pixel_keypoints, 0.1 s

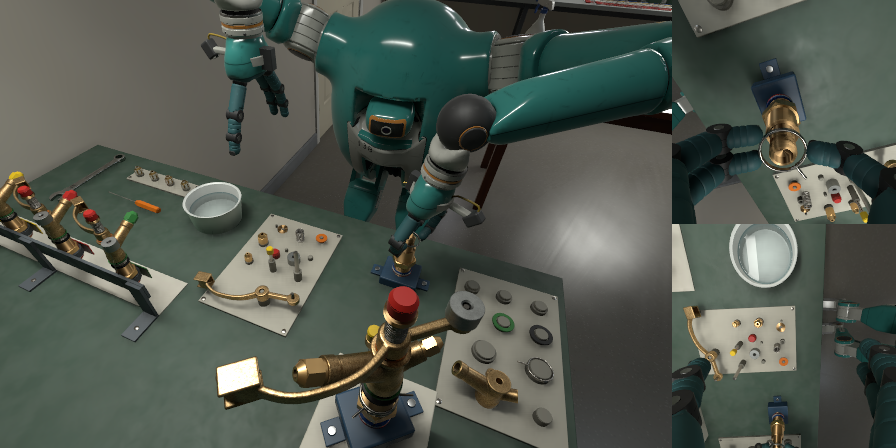R -137 -174 603, -1 72 69, 38 -64 67, 126, tips 0 -75 146, 12 74 147, -12 74 147. L 127 32 601, -16 68 72, -66 46 -59, 33, tips 0 26 129, 12 -24 130, -12 -25 130. Base. Camera 537, 2 -73 -69

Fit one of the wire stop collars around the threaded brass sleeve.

R411244500 L593462519563543524576527509t500496499i500503498m500504498
